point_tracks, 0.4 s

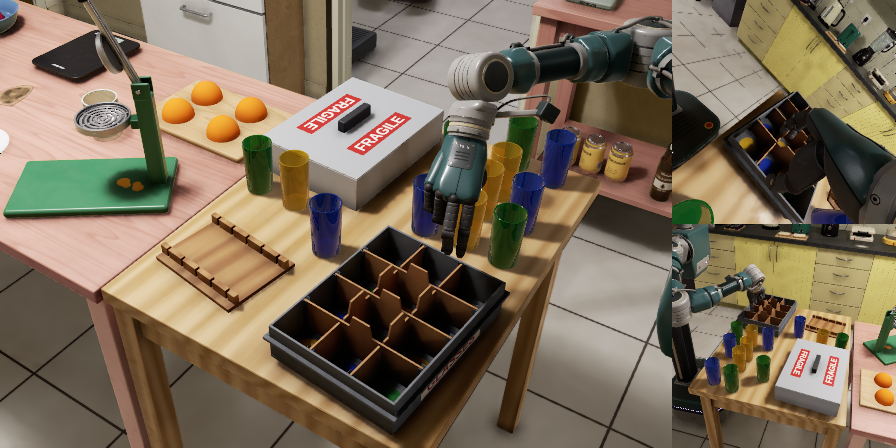R 182 11 1087, 0 79 61, -33 57 -75, 66, tips 15 6 124, 24 87 126, 6 87 125, -10 40 66, -21 39 60. Camera 832, 0 -77 -63
0: (469.0, 161.0, 1.014)
1: (465.6, 213.9, 1.119)
2: (453.4, 247.8, 1.055)
3: (0.015, 0.006, 0.124)
4: (0.024, 0.087, 0.126)
5: (0.006, 0.087, 0.125)
6: (-0.010, 0.040, 0.066)
7: (-0.021, 0.039, 0.060)

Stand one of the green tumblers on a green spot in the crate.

0: (514.6, 138.1, 1.067)
1: (504.0, 188.1, 1.175)
2: (501.9, 221.3, 1.110)
4: (0.023, 0.087, 0.126)
6: (-0.010, 0.040, 0.065)
